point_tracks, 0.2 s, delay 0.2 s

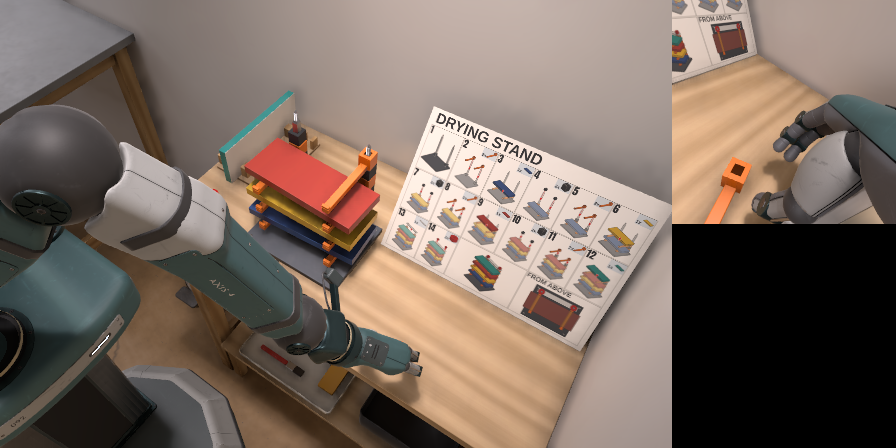R 85 216 848, 12 31 94, 93 31 -22, 45, tips 15 17 124, 23 77 125, 6 77 125. Base. Camera 874, 1 -61 -79
0: (384.4, 347.9, 0.735)
1: (367.8, 346.3, 0.855)
2: (405.0, 360.6, 0.841)
3: (0.015, 0.017, 0.124)
4: (0.023, 0.077, 0.125)
5: (0.006, 0.077, 0.125)
base: (0.000, 0.000, 0.000)

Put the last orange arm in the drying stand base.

0: (387.5, 345.4, 0.745)
1: (370.7, 344.7, 0.865)
2: (408.1, 358.0, 0.851)
3: (0.015, 0.016, 0.124)
